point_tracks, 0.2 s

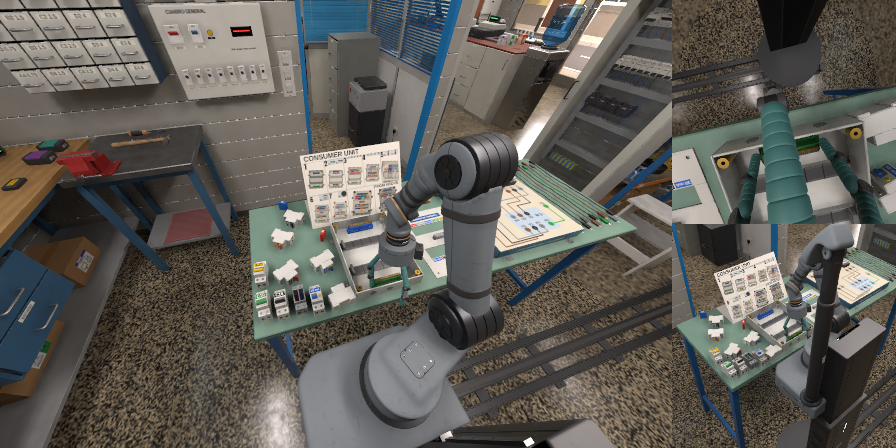R 183 203 746, 7 82 57, -69 45 -56, 116. Base. Camera 734, 0 -68 -73
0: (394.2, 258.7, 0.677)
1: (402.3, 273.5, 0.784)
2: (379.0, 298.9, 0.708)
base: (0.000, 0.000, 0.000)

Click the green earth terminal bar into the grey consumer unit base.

0: (394.0, 259.7, 0.680)
1: (401.3, 275.0, 0.785)
2: (379.6, 298.7, 0.714)
